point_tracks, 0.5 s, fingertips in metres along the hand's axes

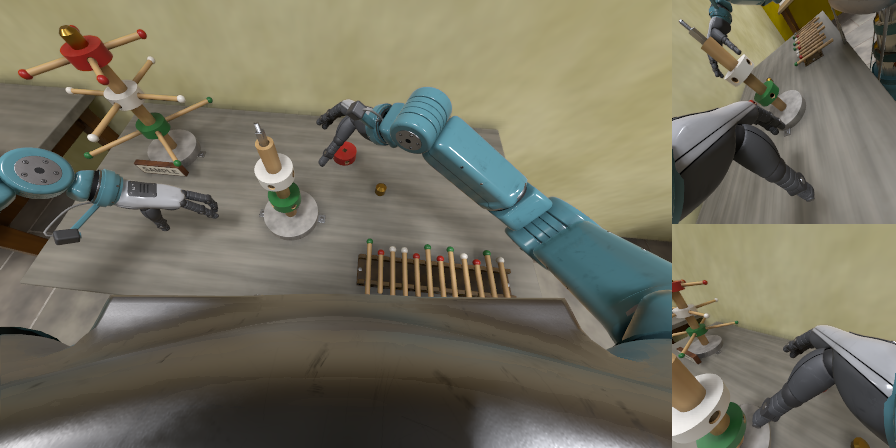R -27 -182 488, -70 34 63, -4 -90 43, 96, tips 15 -10 124, 21 104 125, 4 105 126. L -339 -10 518, 0 42 91, -94 31 -14, 94, tips 15 8 124, 21 -101 125, 4 -102 126. Base. Head 0 65. Camera 598, 0 -42 -91
0: (365.6, 102.0, 0.412)
1: (322.8, 160.0, 0.463)
2: (322.1, 120.7, 0.513)
3 thumb: (0.015, -0.010, 0.124)
4 index: (0.021, 0.104, 0.125)
5 middle: (0.004, 0.105, 0.126)
10: (149.3, 189.7, 0.409)
11: (162.3, 226.2, 0.510)
12: (213.5, 211.1, 0.526)
13 thumb: (0.015, 0.008, 0.124)
14 index: (0.021, -0.101, 0.125)
15 middle: (0.004, -0.102, 0.126)
base: (0.000, 0.000, 0.000)
head: (0.006, 1.140)

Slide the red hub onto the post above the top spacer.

0: (378.9, 125.9, 0.472)
1: (334.6, 165.6, 0.540)
2: (348.9, 132.9, 0.589)
5 middle: (0.005, 0.105, 0.126)
10: (149.4, 189.6, 0.410)
11: (162.5, 226.1, 0.510)
12: (213.5, 211.1, 0.527)
15 middle: (0.004, -0.101, 0.125)
